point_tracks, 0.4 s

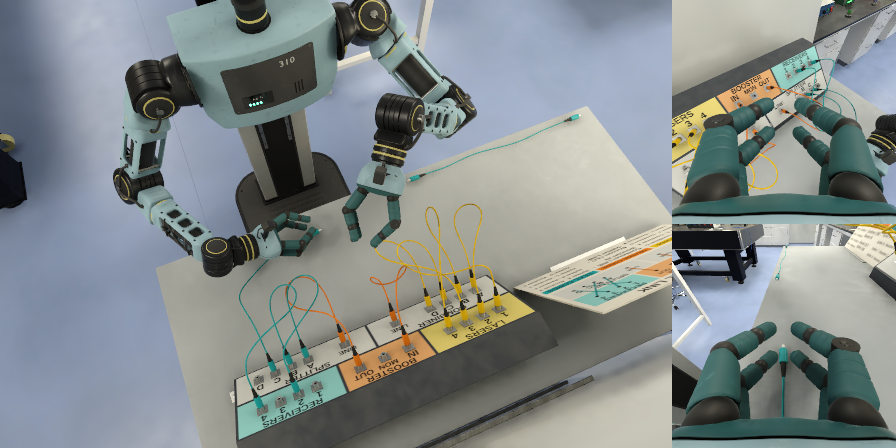R -72 13 1109, 85 -27 44, 45 82 -36, 14, tips 19 -15 131, 19 15 131, -19 15 131, -19 -15 131. L 56 21 832, -25 96 15, -95 -27 15, 20, tips 19 18 131, 19 -18 131, -19 -18 131, -19 18 132. Base. Camera 1075, -3 -39 -92
0: (259.0, 242.9, 1.056)
1: (302.3, 222.6, 1.115)
2: (308.2, 234.2, 1.103)
3: (0.019, -0.015, 0.131)
4: (0.019, 0.015, 0.131)
5: (-0.019, 0.015, 0.131)
6: (-0.019, -0.015, 0.131)
10: (383.5, 170.1, 0.814)
11: (355.1, 231.7, 0.835)
12: (376.5, 237.9, 0.829)
13: (0.019, 0.018, 0.131)
14: (0.019, -0.018, 0.131)
15: (-0.019, -0.018, 0.131)
16: (-0.019, 0.018, 0.132)
base: (0.000, 0.000, 0.000)

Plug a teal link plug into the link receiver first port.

0: (262.1, 246.5, 1.077)
1: (304.0, 226.0, 1.137)
2: (310.1, 237.3, 1.124)
10: (383.5, 170.1, 0.814)
11: (355.1, 231.7, 0.835)
12: (376.4, 237.9, 0.829)
16: (-0.019, 0.018, 0.131)
